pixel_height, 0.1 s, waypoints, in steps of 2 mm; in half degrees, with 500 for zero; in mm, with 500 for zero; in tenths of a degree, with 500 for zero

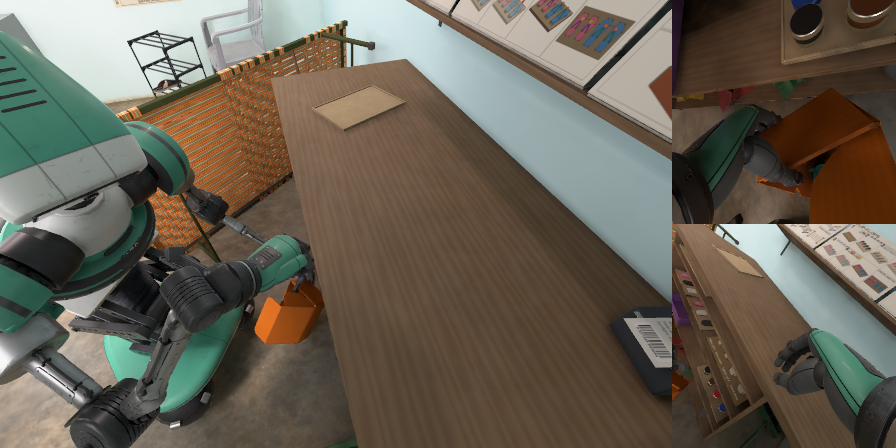R -99 476 313, 22 94 27, 58 -35 74, 6, tips 15 36 125, 24 57 125, 6 57 125, -10 41 66, -21 39 60. L -192 1146 650, -27 91 -31, -64 -42 -65, 81, tips 14 0 125, 20 -99 126, 4 -91 126, -12 -92 122, -28 -94 108. Base. Camera 1369, -3 75 66, 100 4 0

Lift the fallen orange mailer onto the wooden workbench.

R294267447500499501499t500500500i501499500m500500500l499500500 L301289111497487502485t499473501i499517503m501512499r500508500l500500500 B500500499
